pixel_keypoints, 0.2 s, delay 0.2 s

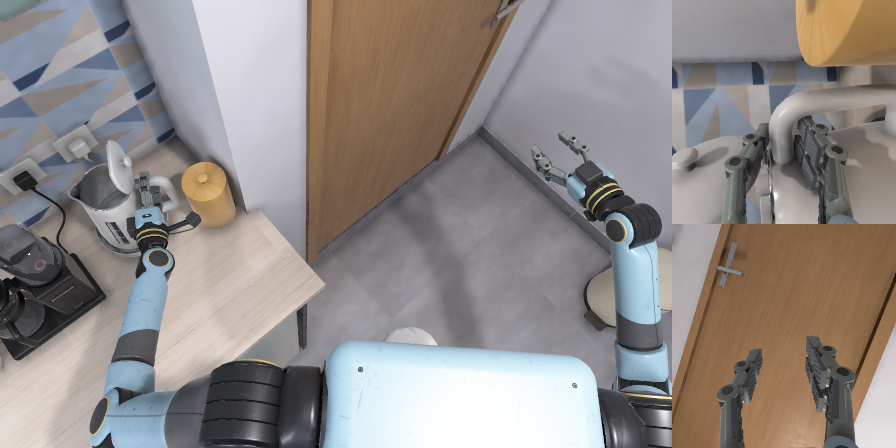R 427 -156 1007, -35 -70 63, -84 53 12, 48. L -432 -98 1154, -26 -82 51, -6 54 84, 29. Camera 1240, 6 -39 -92

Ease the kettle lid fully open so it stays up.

R751440499726368500696396500 L318500502317451512307421490
